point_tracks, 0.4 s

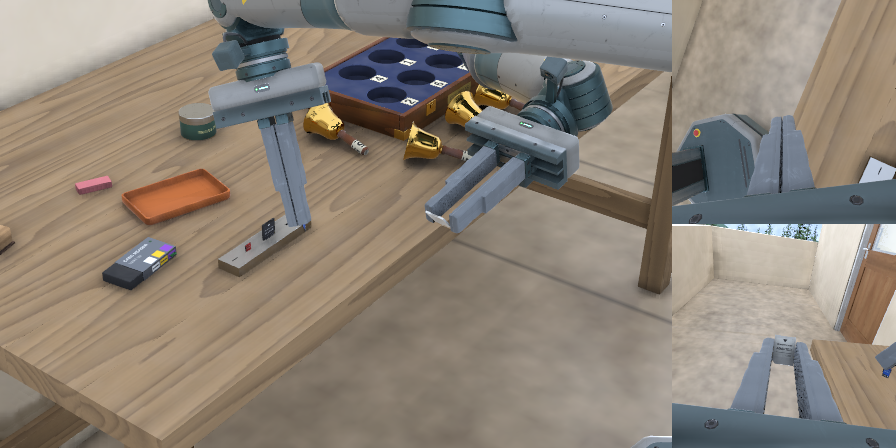R 124 -12 1240, -67 56 -50, -73 -35 59, 23. L -44 -11 1307, 23 97 13, -95 19 23, 0. Camera 808, -1 -85 -52
0: (510.3, 155.0, 1.299)
1: (462.1, 219.0, 1.227)
2: (431.5, 205.7, 1.253)
10: (272.9, 112.8, 1.291)
11: (288.8, 215.1, 1.309)
12: (305.3, 211.7, 1.304)

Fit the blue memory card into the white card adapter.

0: (510.4, 155.0, 1.299)
1: (453.9, 215.3, 1.234)
2: (439.5, 209.0, 1.246)
10: (282.9, 113.8, 1.233)
11: (327.2, 211.7, 1.257)
12: (342.9, 203.3, 1.255)
